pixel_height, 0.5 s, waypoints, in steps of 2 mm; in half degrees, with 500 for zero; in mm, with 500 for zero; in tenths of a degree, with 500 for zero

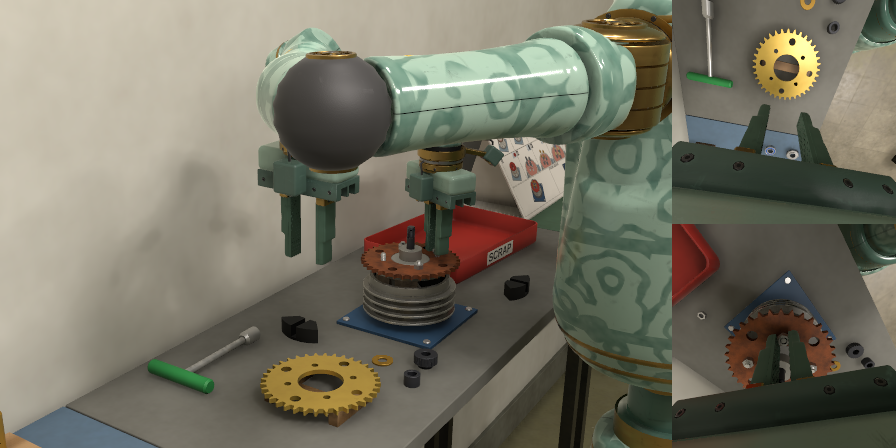R 154 444 1228, 0 100 0, 52 0 -86, 12. L -31 351 953, 0 100 0, 83 0 -56, 34. Base. Camera 1402, 0 32 95, 100 0 0

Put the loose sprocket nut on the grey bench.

R437242481500468500497 L308248526 B500500500
